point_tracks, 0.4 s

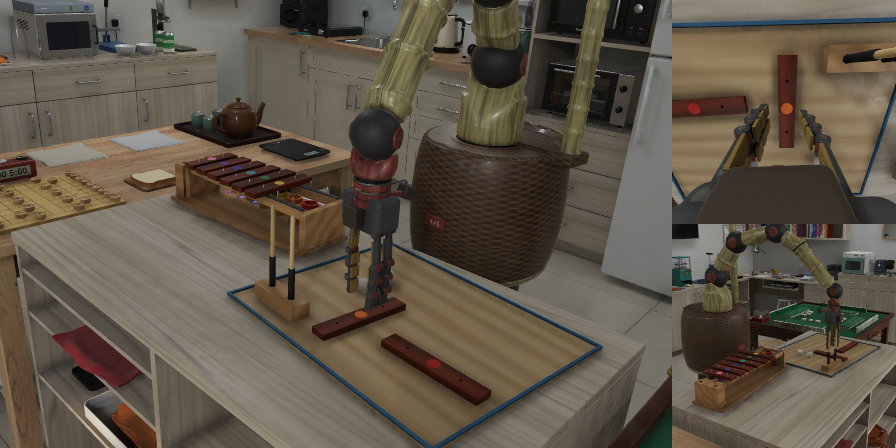R 50 112 1129, -5 92 40, -65 -33 69, 48. Base. Camera 607, 5 -92 -38
0: (368.2, 224.5, 1.081)
1: (377.0, 295.3, 1.106)
2: (350.7, 279.7, 1.152)
base: (0.000, 0.000, 0.000)

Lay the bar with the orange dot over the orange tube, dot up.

0: (366.7, 228.4, 1.086)
1: (375.7, 299.0, 1.109)
2: (349.8, 283.5, 1.156)
